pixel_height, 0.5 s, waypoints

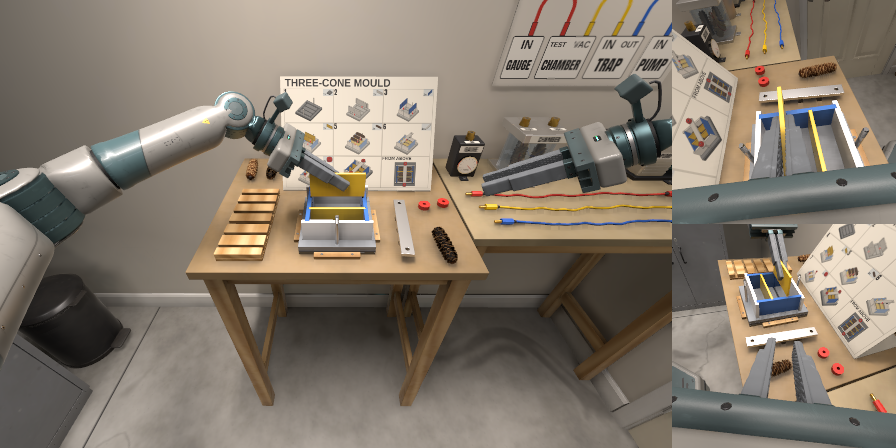R 285 284 449, -74 57 34, 42 0 91, 24. L 14 347 553, 82 58 0, 0 0 -100, 5. Base. Head 0 40. Camera 459, 0 65 76, 100 0 0

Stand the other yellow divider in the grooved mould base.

R490183175 L341199065500500500495 B500500500 E499500
